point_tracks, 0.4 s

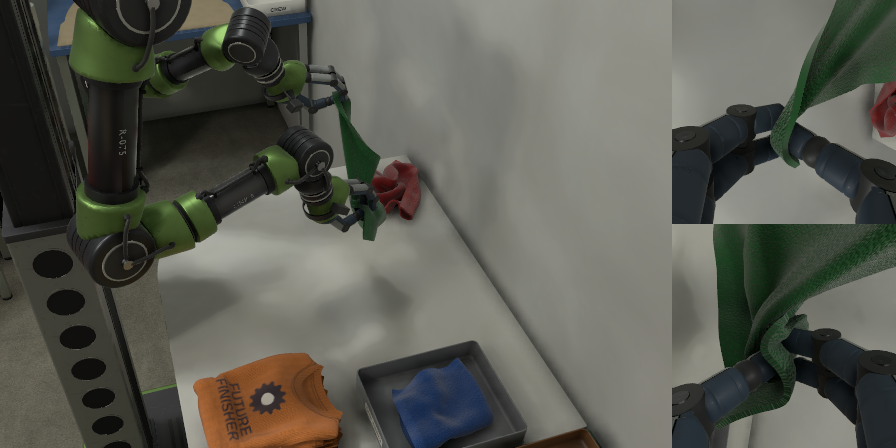R 56 -30 1401, 62 11 78, 44 -87 -22, 0, tips 0 -7 142, 12 6 144, -12 10 145. L 7 -248 1415, 86 15 48, -47 60 65, 0, tips 0 5 141, 12 -6 144, -12 -6 144. Base. Camera 1152, 0 -76 -65
0: (324.5, 198.4, 1.308)
1: (361.8, 211.7, 1.403)
2: (366.4, 202.5, 1.399)
3: (0.000, -0.007, 0.142)
4: (0.012, 0.006, 0.144)
5: (-0.012, 0.010, 0.145)
10: (282.6, 80.0, 1.357)
11: (336.0, 98.7, 1.421)
12: (340.8, 91.3, 1.408)
13: (0.000, 0.005, 0.141)
14: (0.012, -0.006, 0.144)
15: (-0.012, -0.006, 0.144)
base: (0.000, 0.000, 0.000)

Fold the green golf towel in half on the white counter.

0: (324.6, 198.7, 1.308)
1: (361.9, 212.2, 1.403)
2: (366.6, 203.0, 1.399)
3: (0.000, 0.014, 0.130)
4: (0.012, -0.011, 0.135)
5: (-0.012, -0.011, 0.135)
10: (282.5, 79.6, 1.357)
11: (335.8, 98.4, 1.421)
12: (340.7, 90.9, 1.408)
13: (0.000, -0.015, 0.129)
14: (0.012, 0.010, 0.135)
15: (-0.012, 0.010, 0.135)
